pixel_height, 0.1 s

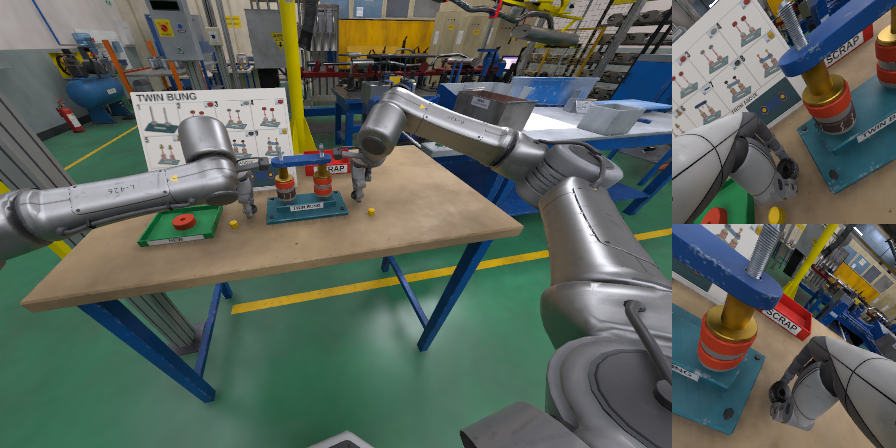R 62 340 565, 0 100 0, -9 0 100, 16, tips 15 28 134, 16 71 135, 7 48 68, -11 46 60. L -229 341 494, 0 100 0, 23 0 -97, 16, tips 15 -27 134, 17 -71 136, 7 -48 68, -12 -47 60. Base. Camera 370, 0 63 78, 100 0 0

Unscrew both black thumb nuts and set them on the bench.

R356196019500500500485t501519495i503480493m500500500r500499501 L250210019500500500485t502479495i503522493m500501500r500501500 B500500500
